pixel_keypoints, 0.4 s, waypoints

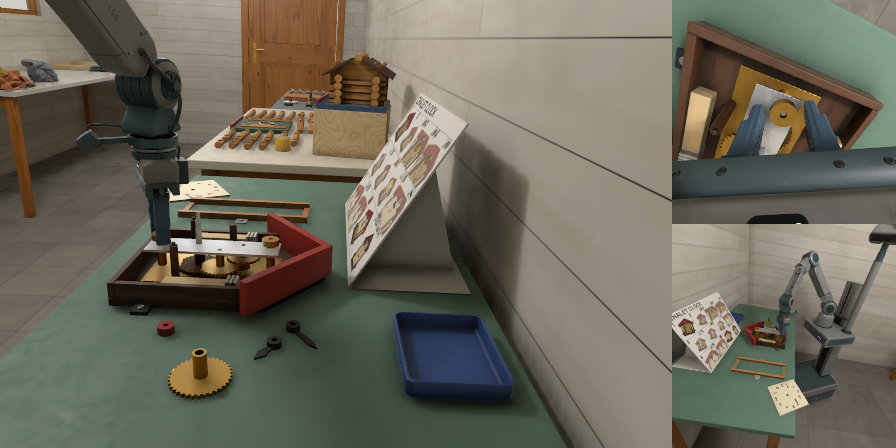R -274 12 783, -5 94 35, -46 -33 82, 39. Base. Camera 1186, 5 -94 -35

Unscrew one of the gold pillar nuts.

R318397499310519498338501500 B500500500
